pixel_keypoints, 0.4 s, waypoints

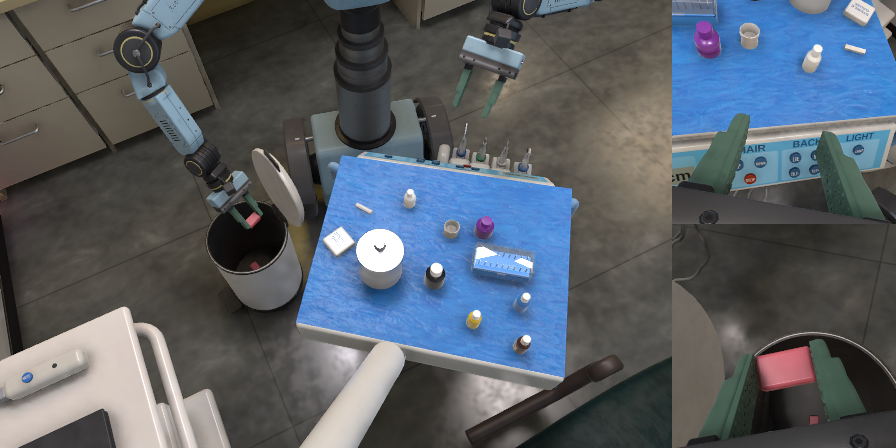R -226 -16 1440, 52 70 49, -62 70 -35, 39. L 269 -234 1065, -31 88 35, -85 -42 30, 51. Camera 1743, -8 -47 -88

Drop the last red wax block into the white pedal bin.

R390460554420497555408515557 L658233500
